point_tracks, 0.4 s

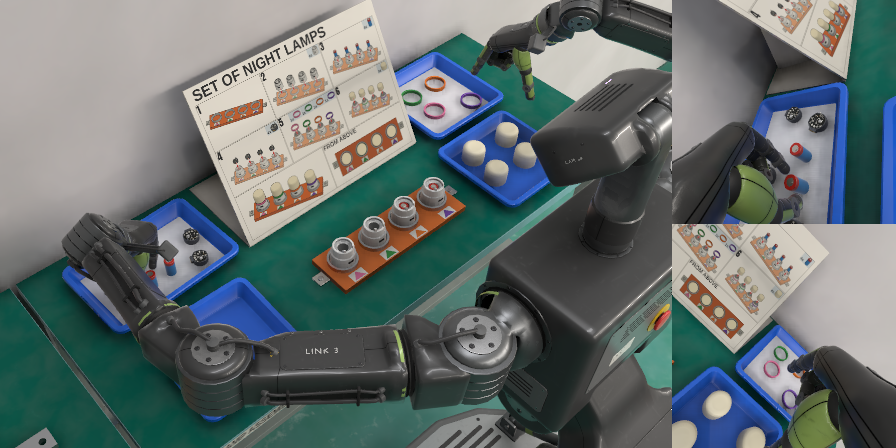R 308 -264 1491, 0 67 74, -78 -46 42, 72, tips 15 -12 123, 15 106 124, 6 43 74, -10 40 66, -21 39 60. L -314 80 1350, 0 67 74, -14 74 -66, 14, tips 15 -25 125, 15 -66 126, 6 -44 74, -10 -40 66, -22 -39 59. Base. Camera 1106, 0 -67 -75
0: (511.6, 25.6, 1.402)
1: (522.8, 90.5, 1.472)
2: (479.8, 71.2, 1.510)
3: (0.015, -0.012, 0.123)
4: (0.015, 0.106, 0.124)
5: (0.006, 0.043, 0.074)
6: (-0.010, 0.040, 0.066)
7: (-0.021, 0.039, 0.060)
10: (134.2, 222.7, 1.260)
11: (144.5, 278.6, 1.338)
12: (150.6, 262.7, 1.361)
13: (0.015, -0.025, 0.125)
14: (0.015, -0.066, 0.126)
15: (0.006, -0.044, 0.074)
16: (-0.010, -0.040, 0.066)
17: (-0.022, -0.039, 0.059)
base: (0.000, 0.000, 0.000)

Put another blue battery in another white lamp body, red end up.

0: (511.6, 25.6, 1.402)
1: (522.7, 90.4, 1.472)
2: (479.8, 71.2, 1.511)
4: (0.016, 0.106, 0.124)
7: (-0.021, 0.038, 0.060)
10: (135.1, 224.3, 1.264)
11: (146.5, 276.6, 1.347)
12: (150.0, 267.3, 1.360)
13: (0.015, -0.034, 0.125)
14: (0.017, -0.054, 0.126)
16: (-0.010, -0.040, 0.065)
17: (-0.021, -0.039, 0.059)
